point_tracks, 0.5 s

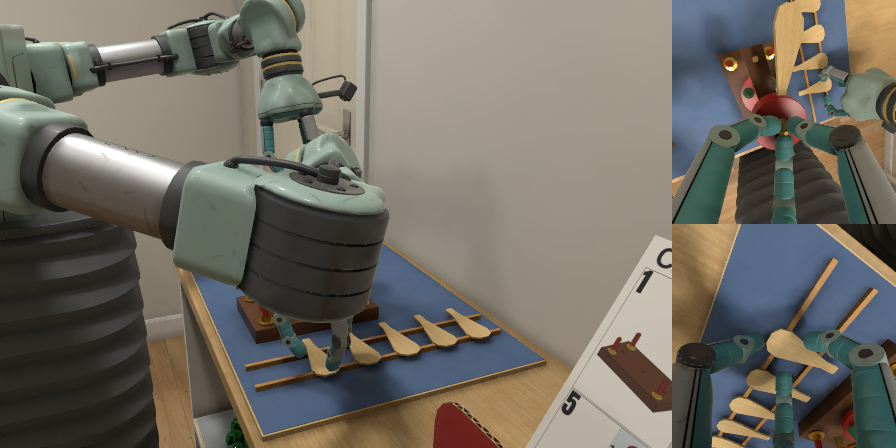R -16 163 751, -1 95 33, -39 -30 87, 44, tips 0 -30 147, 26 15 147, -26 15 147. L -48 -68 851, 18 98 9, 59 -3 -81, 8, tips 0 11 146, 10 -6 146, -11 -6 145. Base. Camera 447, 0 -95 -32
0: (322.5, 263.0, 0.711)
1: (331.9, 359.7, 0.723)
2: (313.7, 335.7, 0.778)
3: (0.000, -0.030, 0.147)
4: (0.026, 0.015, 0.147)
5: (-0.026, 0.015, 0.147)
10: (287.2, 96.6, 0.840)
11: (307.7, 176.2, 0.840)
12: (297.6, 178.0, 0.862)
13: (0.000, 0.011, 0.146)
14: (0.010, -0.006, 0.146)
15: (-0.011, -0.006, 0.145)
base: (0.000, 0.000, 0.000)

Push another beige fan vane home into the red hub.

0: (323.2, 279.5, 0.720)
1: (332.4, 374.8, 0.731)
2: (314.4, 350.0, 0.787)
10: (287.2, 96.9, 0.840)
11: (306.3, 176.7, 0.843)
12: (299.0, 178.1, 0.859)
13: (0.000, 0.008, 0.145)
14: (0.008, -0.004, 0.145)
15: (-0.007, -0.002, 0.143)
